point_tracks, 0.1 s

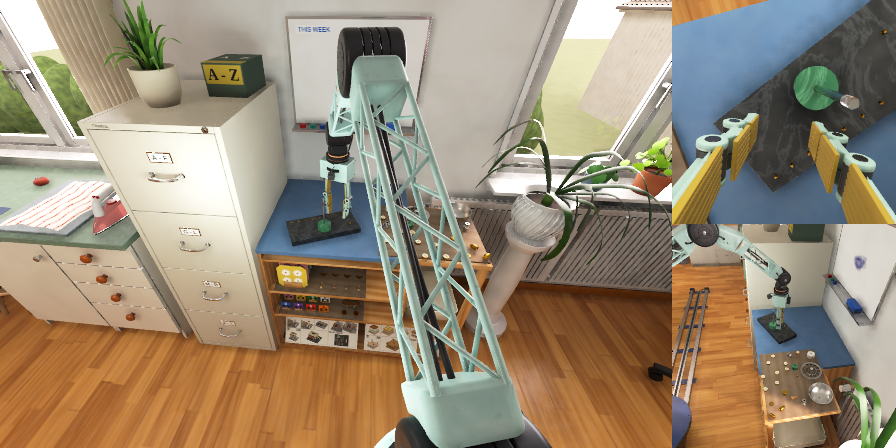R 6 -62 1233, 0 79 62, -89 -29 36, 64. Base. Camera 817, 0 -79 -62
0: (336.7, 184.7, 1.159)
1: (345.2, 211.4, 1.218)
2: (327.9, 206.2, 1.248)
base: (0.000, 0.000, 0.000)

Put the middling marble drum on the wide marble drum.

0: (351.0, 181.6, 1.186)
1: (358.7, 207.8, 1.245)
2: (341.5, 202.8, 1.276)
